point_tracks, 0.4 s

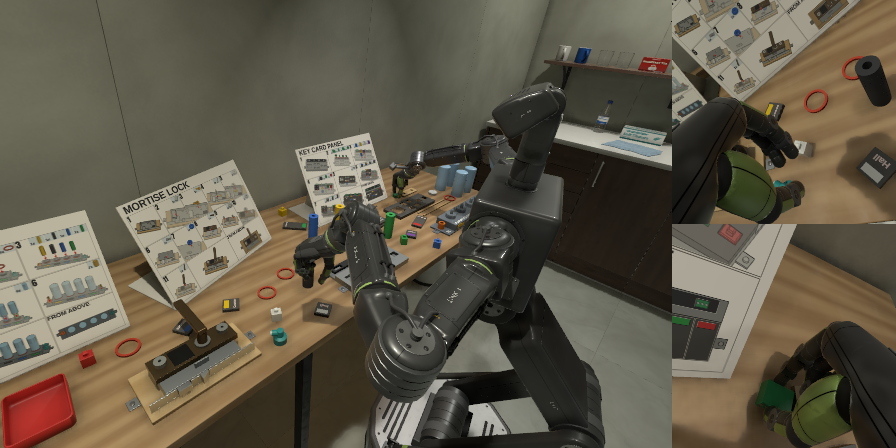R 279 -138 1656, -7 87 49, -28 -49 83, 9, tips 15 29 124, 18 62 126, 7 44 69, -10 40 61, -21 40 55. L -50 125 859, -7 86 50, 86 30 -40, 20, tips 15 -29 124, 24 -64 126, 7 -64 126, -10 -40 66, -22 -40 59. Base. Camera 703, 7 -86 -50
0: (400.0, 168.2, 1.597)
1: (397.3, 194.2, 1.644)
2: (394.6, 191.5, 1.668)
3: (0.015, 0.029, 0.124)
4: (0.018, 0.062, 0.126)
5: (0.007, 0.044, 0.069)
6: (-0.010, 0.040, 0.061)
7: (-0.021, 0.040, 0.055)
10: (315.9, 232.6, 0.799)
11: (321.0, 278.5, 0.851)
12: (306.9, 272.5, 0.867)
13: (0.015, -0.029, 0.124)
14: (0.024, -0.064, 0.126)
15: (0.007, -0.064, 0.126)
16: (-0.010, -0.040, 0.066)
17: (-0.022, -0.040, 0.059)
base: (0.000, 0.000, 0.000)

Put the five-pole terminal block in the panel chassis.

0: (400.0, 167.5, 1.594)
1: (396.9, 193.1, 1.645)
2: (395.0, 191.3, 1.661)
3: (0.017, 0.049, 0.117)
4: (0.019, 0.041, 0.117)
5: (0.007, 0.044, 0.065)
6: (-0.010, 0.041, 0.057)
7: (-0.021, 0.041, 0.053)
10: (315.9, 232.6, 0.799)
11: (321.0, 278.5, 0.851)
12: (306.9, 272.4, 0.867)
13: (0.015, -0.030, 0.124)
14: (0.024, -0.064, 0.125)
17: (-0.021, -0.040, 0.059)
